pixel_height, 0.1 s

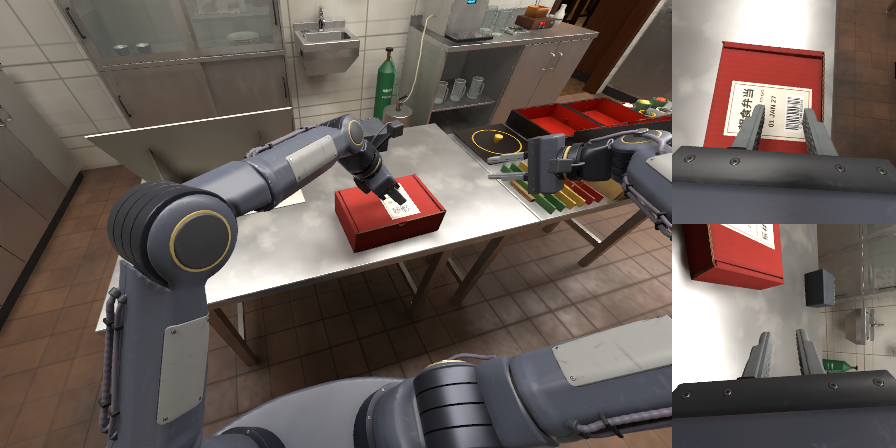R 365 373 508, -57 54 62, -18 -82 55, 27. L 141 426 483, 61 77 20, 32 0 -95, 42. Base. Camera 547, 0 74 67, 100 0 0

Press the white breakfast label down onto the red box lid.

R494167174500500500533 L380191145500500500533 B500500500
